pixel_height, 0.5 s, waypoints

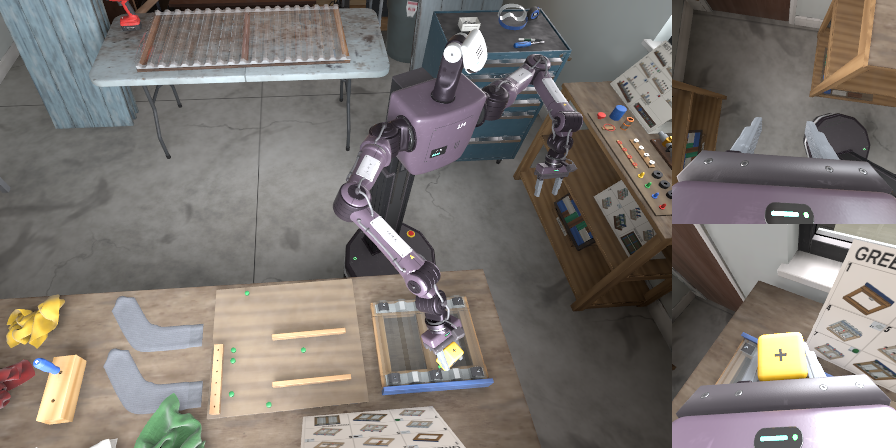R 351 1156 340, 38 76 -53, -82 0 -58, 42. L 845 1200 1005, 6 93 -37, -99 1 -13, 62. Base. Camera 1404, 1 82 58, 100 -2 0

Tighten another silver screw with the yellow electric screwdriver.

R453359248500501500490 L545191204 B500500500
